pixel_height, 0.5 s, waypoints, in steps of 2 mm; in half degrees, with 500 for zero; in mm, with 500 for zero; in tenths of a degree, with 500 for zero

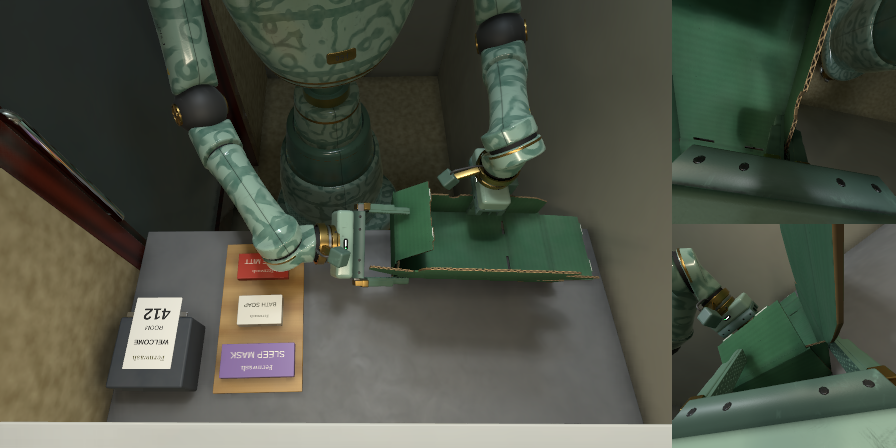R 97 667 280, 96 26 7, -3 39 -92, 110. L 252 724 385, -2 100 1, 2 -1 100, 3. Base. Camera 1597, -2 90 44, 100 2 0

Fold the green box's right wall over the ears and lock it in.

R404239461481497500500 L471207436500498500497 B500500500
